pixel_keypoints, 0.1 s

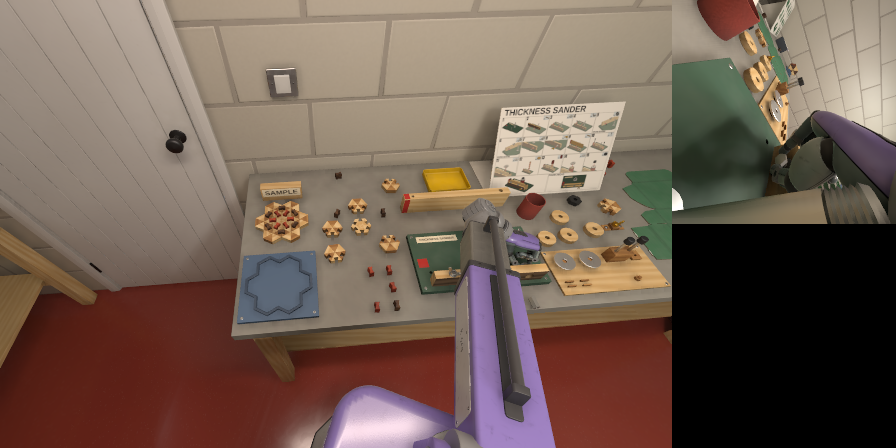R 542 115 900, 28 87 40, 96 -23 -16, 0, tips 15 34 122, 16 65 122, 7 33 74, -8 29 68, -17 31 59. Base. Camera 831, 0 -60 -80

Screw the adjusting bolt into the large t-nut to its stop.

R700500506681557494690558504t500498500i500501500m500500501r500500500l500500500 B500500500
